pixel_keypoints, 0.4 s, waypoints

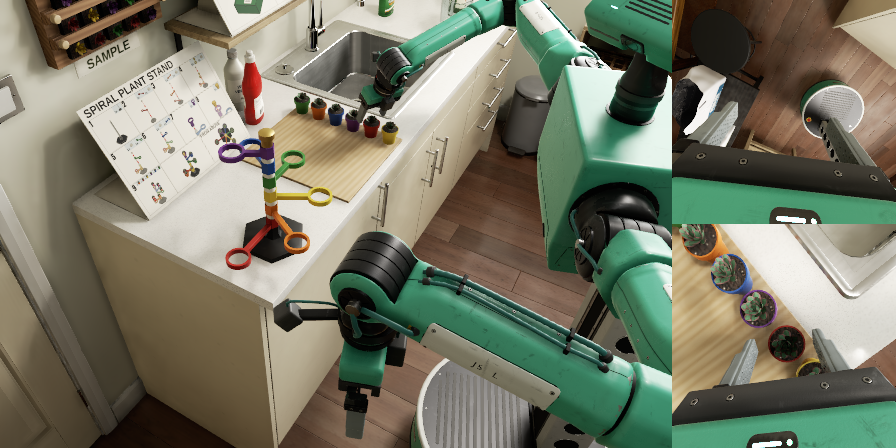R 103 -315 1648, -22 43 87, 86 -33 38, 68. L 33 204 723, -2 73 69, 18 -67 72, 110. Base. Camera 979, 3 -73 -69

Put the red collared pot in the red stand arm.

R547306509 L531654500 B500500500
